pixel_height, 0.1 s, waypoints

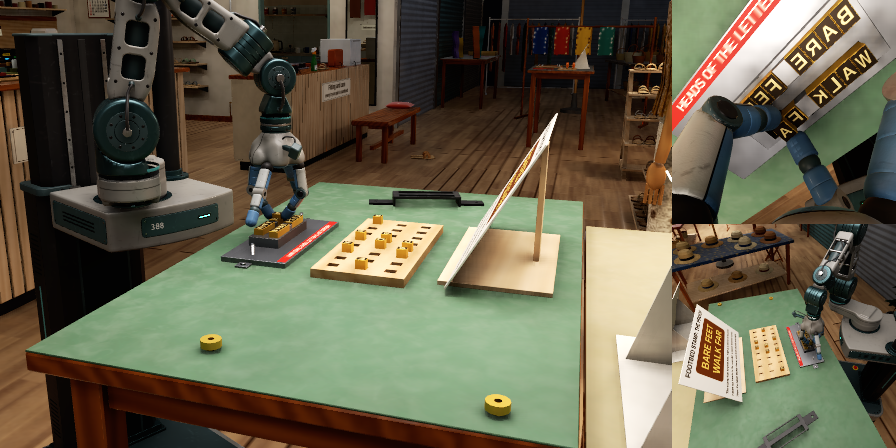R -114 348 1350, 0 100 0, -94 0 33, 15, tips 0 -17 158, 120 0 142, 0 17 158, -116 0 145. Base. Camera 400, 0 27 96, 100 0 0

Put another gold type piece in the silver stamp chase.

R277210052500500501485t500502499i501500500m500497498r500500500 B500500500
